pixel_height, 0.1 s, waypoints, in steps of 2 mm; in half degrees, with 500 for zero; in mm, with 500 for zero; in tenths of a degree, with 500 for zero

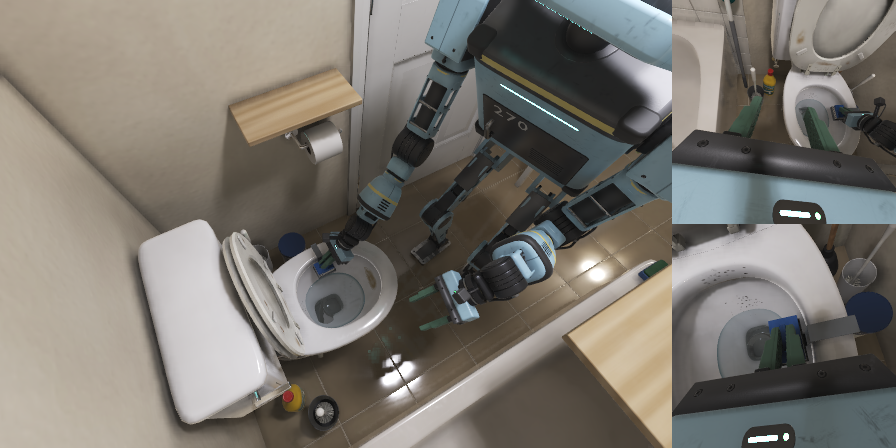R -62 1115 474, -59 75 -29, -45 -1 89, 8. L 193 805 213, -75 64 -19, -25 0 97, 60. Base. Camera 1505, -1 87 50, 100 1 0

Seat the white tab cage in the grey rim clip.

R322261201500500499497 L419311350500500500500 B499500500
